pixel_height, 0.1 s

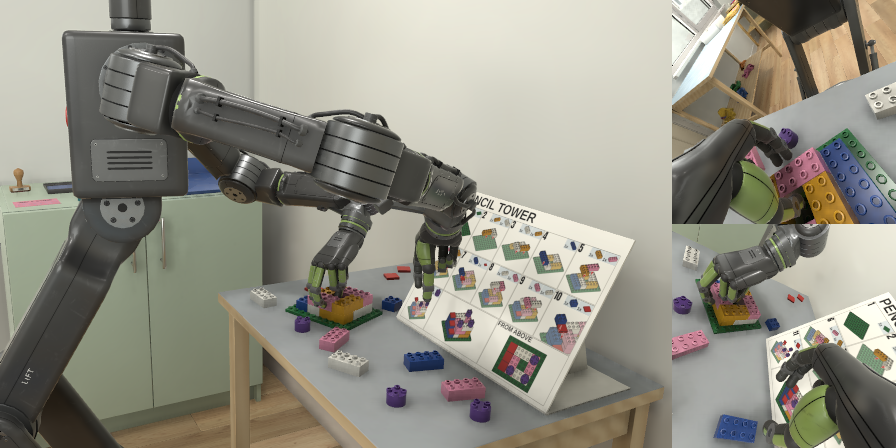R 167 410 1128, 0 100 0, 3 0 100, 47, tips 15 16 124, 24 77 125, 7 78 125, -10 40 66, -22 39 60. L -1 501 1307, 2 100 -3, 63 0 78, 40, tips 15 -19 124, 23 -74 125, 6 -74 125, -10 -42 58, -21 -41 52. Base. Camera 549, 1 26 97, 100 -3 0

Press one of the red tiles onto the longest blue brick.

R425287139500500500499t500500500i500500500m500500500l500500500 L328286070500500500503t500501500i500498500m500498500r500501505l500501505 B500500500
